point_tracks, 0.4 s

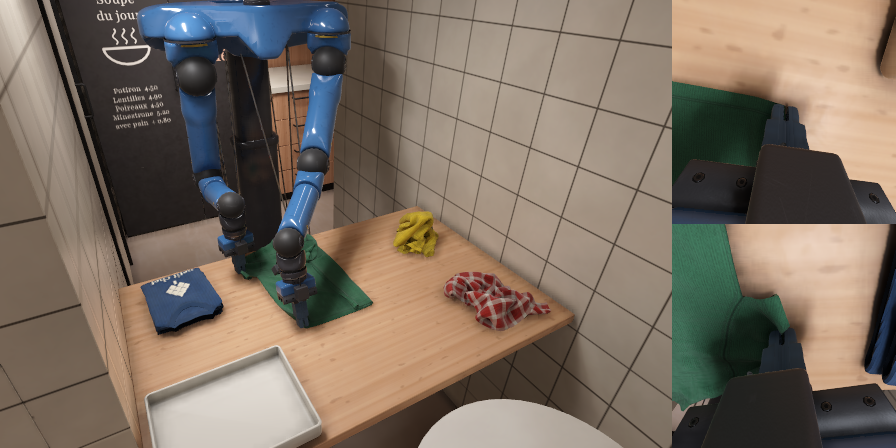R -299 137 1309, -1 85 52, -80 31 -52, 3. L -91 261 1129, 14 96 26, -88 24 -41, 3. Base. Camera 829, 1 -86 -52
0: (234.2, 234.6, 1.246)
1: (242.2, 265.7, 1.315)
2: (235.3, 268.4, 1.303)
10: (294.0, 279.1, 1.098)
11: (297.2, 321.8, 1.124)
12: (305.2, 318.9, 1.134)
base: (0.000, 0.000, 0.000)

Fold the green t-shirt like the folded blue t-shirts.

0: (229.5, 226.2, 1.234)
1: (237.7, 258.2, 1.301)
2: (231.9, 260.8, 1.290)
10: (294.4, 276.4, 1.095)
11: (297.6, 319.3, 1.121)
12: (305.6, 316.5, 1.131)
